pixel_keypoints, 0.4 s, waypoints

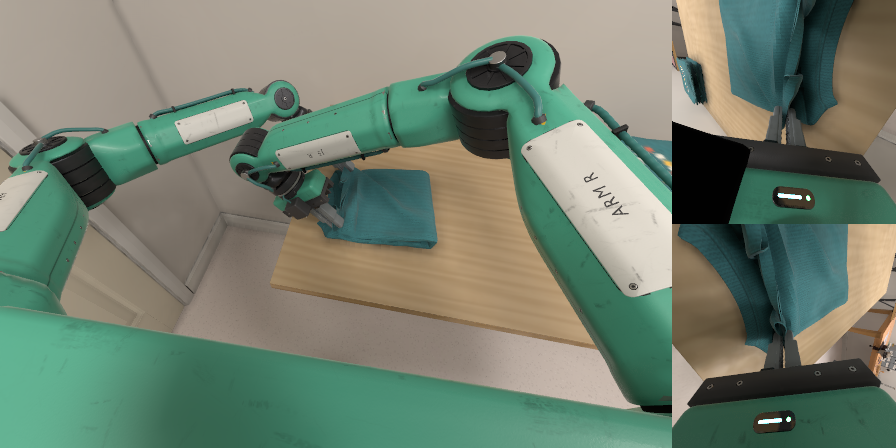R -1 -5 641, 65 54 53, 73 -24 -64, 4. L 25 -134 726, 68 53 50, -69 26 67, 7. Base. Camera 559, 0 -57 -82

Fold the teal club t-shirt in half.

R456441493489497505506490486 L473358493502418506517406487 B500500500
